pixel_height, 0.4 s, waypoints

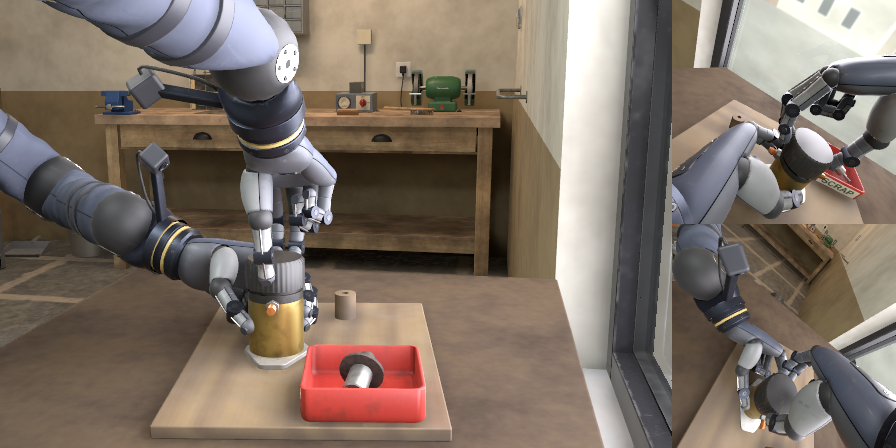R -59 189 741, 0 100 0, 20 0 98, 50, tips 15 14 124, 24 79 125, 6 78 125, -10 41 57, -21 41 52. L -59 247 747, 42 44 -79, -88 0 -47, 44, tips 15 -13 124, 24 -72 125, 7 -72 126, -10 -43 56, -22 -42 51. Base. Camera 294, 0 20 98, 100 1 0

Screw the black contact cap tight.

R275260105500552500485t501521497i499490499m500490498r499501499l500500500 L278316047500500500485t503466491i498516496m499518493r500501500l501500500 B500500500
